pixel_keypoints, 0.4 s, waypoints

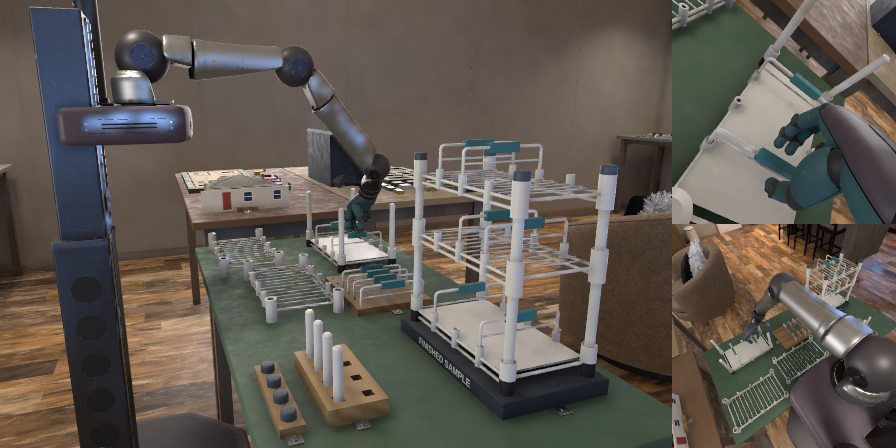R 62 25 1568, 2 98 21, -34 -19 92, 34, tips 15 22 125, 24 71 126, 6 72 126, -10 40 66, -22 39 60. Base. Camera 481, -1 -97 -23

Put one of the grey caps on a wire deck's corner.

R519445498524507495516501501t500499500i500501500m500501500r500500500l500500500 B500500500
